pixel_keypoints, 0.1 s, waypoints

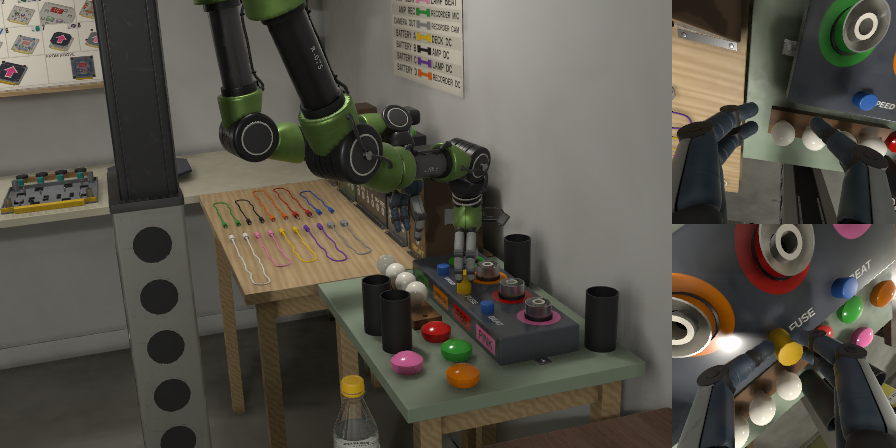R 263 102 1698, -3 100 -6, -23 -7 -97, 19, tips 0 -18 144, 12 15 145, -12 21 147. L 166 11 1889, 7 95 30, 37 26 -89, 57, tips 0 37 146, 12 -36 146, -12 -36 147. Base. Camera 713, -6 -95 -30

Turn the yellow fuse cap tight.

R627486500627574496626574504t500514495i500493497m500484494 L569429500579512502565500499t500500500i500500500m500500500 B500500500
